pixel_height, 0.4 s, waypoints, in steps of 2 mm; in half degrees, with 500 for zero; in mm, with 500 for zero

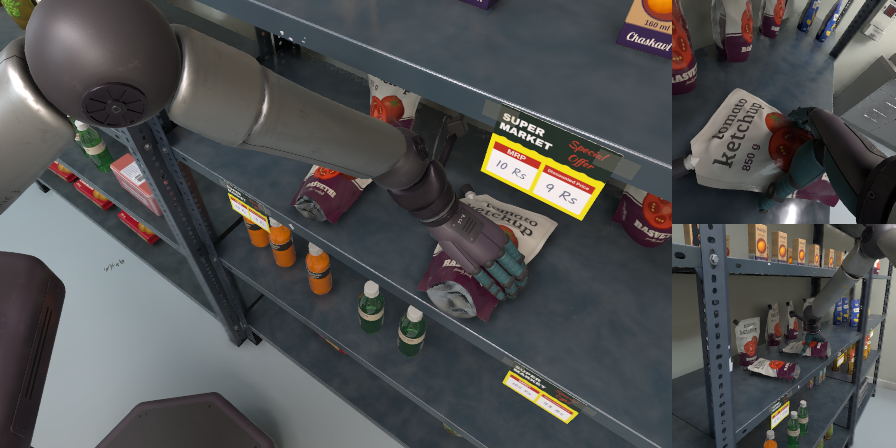R 181 638 411, 15 97 19, 80 -1 -60, 96, tips 15 -24 116, 21 118 118, 4 115 120, -13 116 117, -28 107 100. Camera 1583, -4 80 60, 100 5 0

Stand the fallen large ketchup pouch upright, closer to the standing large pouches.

R475254472500500500497t499510505i500484506m500481505r500480505l500497502
